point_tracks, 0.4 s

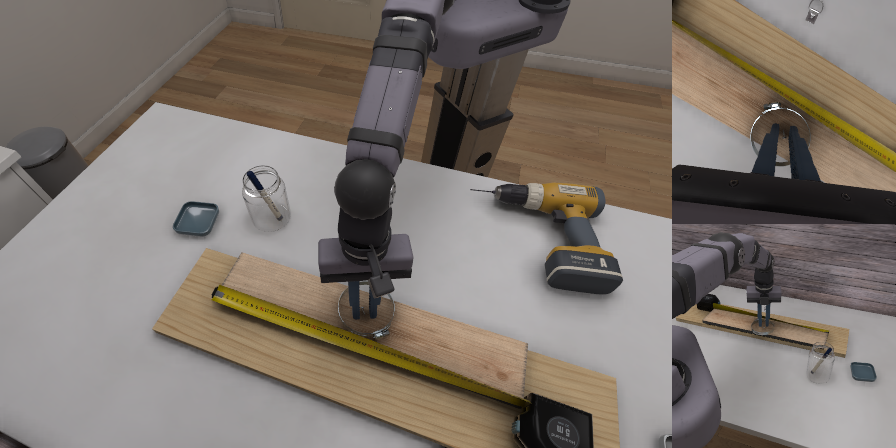R 48 145 652, 5 68 73, -100 6 1, 17. Camera 670, -4 -60 -80
0: (363.6, 266.3, 0.565)
1: (374.2, 307.9, 0.652)
2: (352.6, 309.1, 0.653)

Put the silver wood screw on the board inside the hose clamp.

0: (364.5, 253.1, 0.544)
1: (377.3, 297.8, 0.632)
2: (351.0, 299.3, 0.632)
